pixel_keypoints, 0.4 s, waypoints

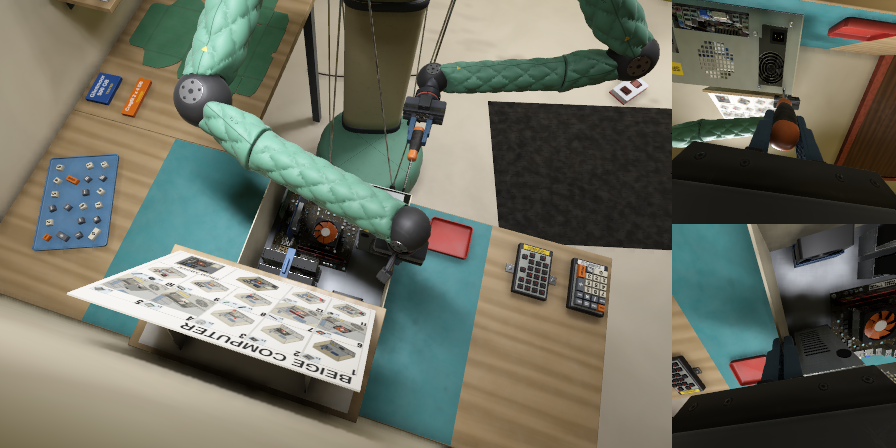R 142 85 1012, 1 36 93, -96 -26 11, 3. L 217 -228 1135, -28 90 -34, 95 21 -22, 29. Base. Camera 1138, -1 -36 -93

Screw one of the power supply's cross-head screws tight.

R564527500560552501554549500 L588322500581372497576376503 B500500500
